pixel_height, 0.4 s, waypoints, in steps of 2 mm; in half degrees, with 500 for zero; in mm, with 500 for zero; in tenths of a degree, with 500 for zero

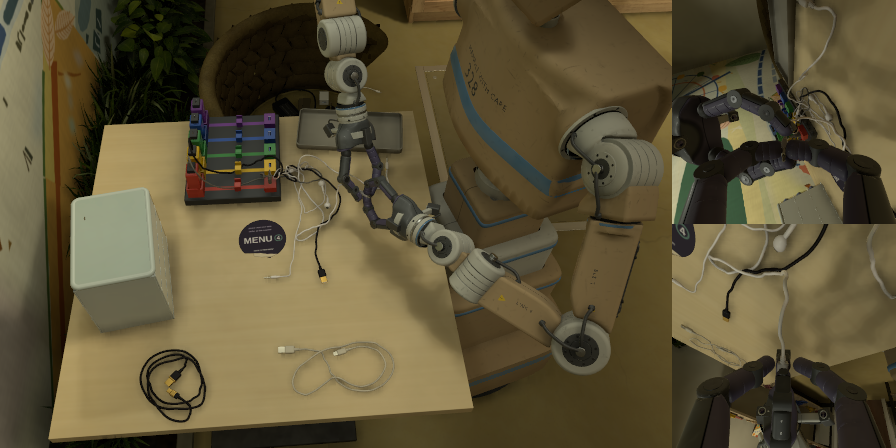R 70 1015 790, 18 81 -56, 76 25 60, 18, tips 0 -18 146, 0 17 146. L 70 1018 788, -64 24 73, -3 94 -34, 1, tips 0 9 129, 0 -8 130. Base. Camera 1124, 1 82 57, 100 -1 0

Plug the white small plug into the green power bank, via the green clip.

R363190054500500500489t500506500i500495500 L363192052500500500499t500479482i500532468 B500500500
